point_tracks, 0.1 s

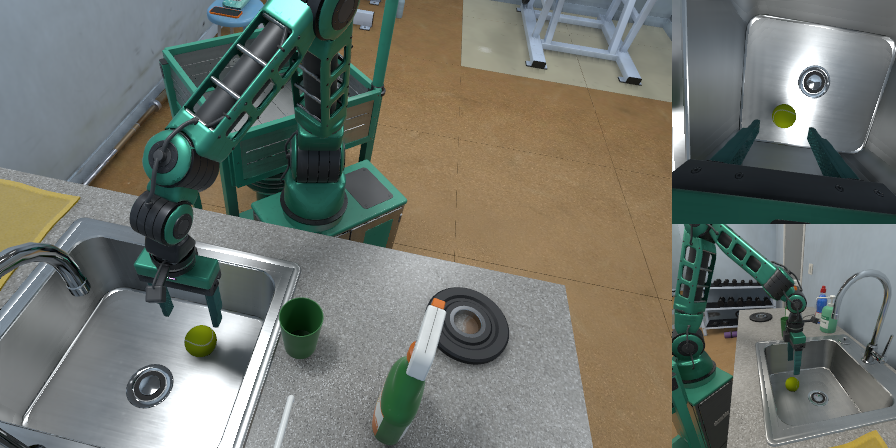R -278 174 856, -8 67 74, -98 -20 8, 88. Camera 1658, 8 -67 -74
0: (180.1, 276.6, 0.768)
1: (218.1, 318.8, 0.852)
2: (164.7, 306.9, 0.860)

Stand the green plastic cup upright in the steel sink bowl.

0: (174.9, 259.7, 0.728)
1: (218.1, 305.9, 0.813)
2: (157.1, 292.5, 0.822)
